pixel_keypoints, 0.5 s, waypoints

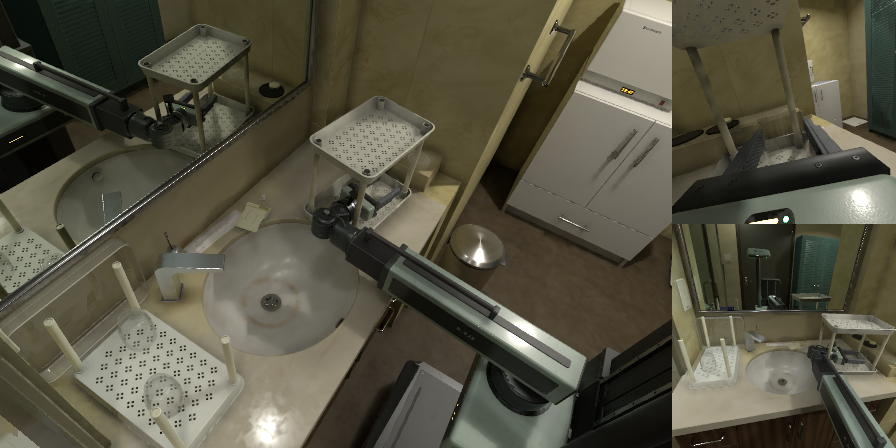R 150 -115 1278, 71 -44 55, 69 59 -41, 67. Camera 1791, 12 -65 -75

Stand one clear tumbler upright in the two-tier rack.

R521473512538437510556459513
